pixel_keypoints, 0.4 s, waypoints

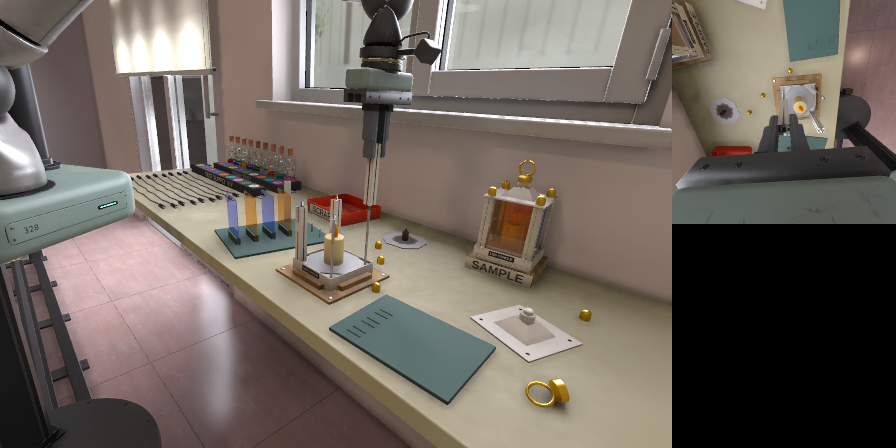R 63 -122 594, -5 94 33, -73 19 -66, 14. Base. Camera 1052, 5 -94 -33

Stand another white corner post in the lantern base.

R541327532539436522530438538 B500500500
